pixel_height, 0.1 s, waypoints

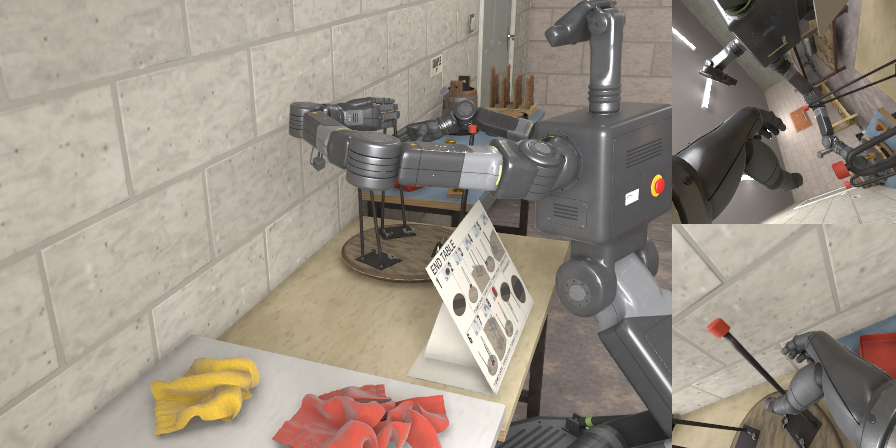R 172 548 1981, -65 44 -62, -66 7 75, 74, tips 15 2 124, 21 91 126, 4 91 125, -12 92 121, -28 94 108. L 81 378 1629, 34 15 93, -94 6 34, 74, tips 15 -2 124, 21 -91 125, 4 -92 125, -12 -91 121, -27 -92 108. Base. Camera 818, -2 37 93, 100 4 0

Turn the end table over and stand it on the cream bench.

R400146270500500500499t500500500r500500500l500500500 L374141397491519515499t500501500i500500500m500500500r500500500l500497500 B500500500
